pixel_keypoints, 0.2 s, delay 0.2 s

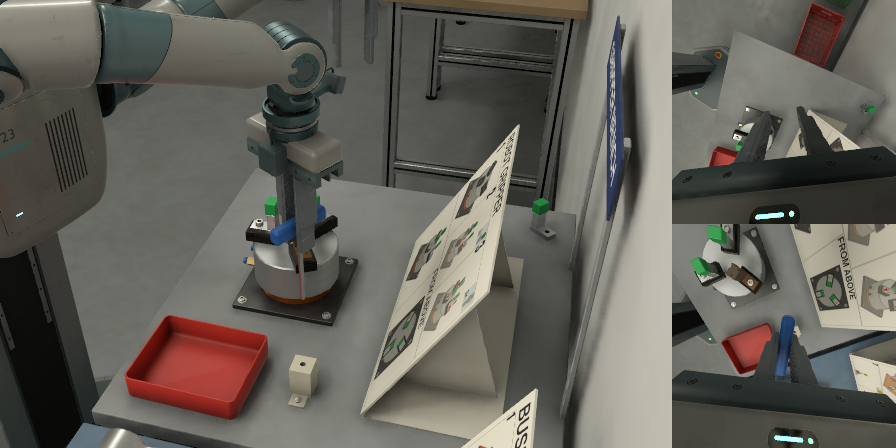R -50 17 1074, 2 80 60, 70 42 -58, 17. L 28 -279 1330, 0 81 58, 97 -15 21, 44. Base. Camera 877, 0 -81 -58

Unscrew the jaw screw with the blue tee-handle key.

R460325538464434532462446538 L516146500 B500500500
